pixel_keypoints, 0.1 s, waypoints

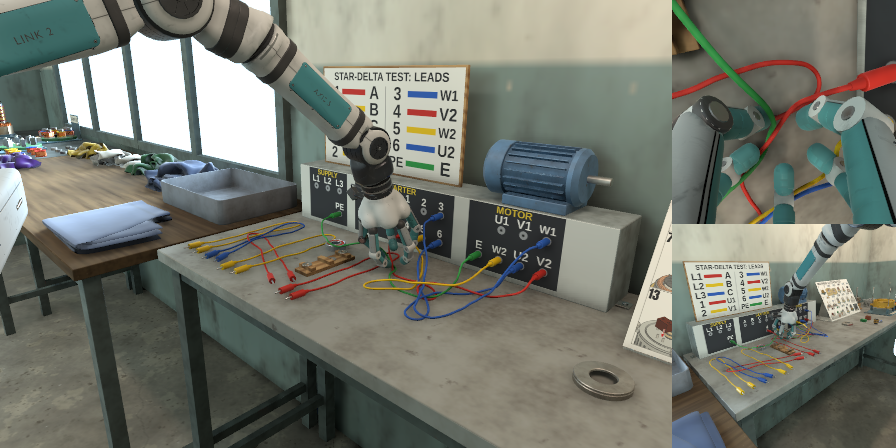R 122 61 1030, 26 82 51, 91 -4 -41, 42, tips 0 -29 147, 28 -9 146, 17 23 147, -17 23 146, -28 -9 146. Camera 403, -1 -95 -31

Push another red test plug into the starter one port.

R543458491543531490567530493t500506499i497501500m497495499r502497500l503501500
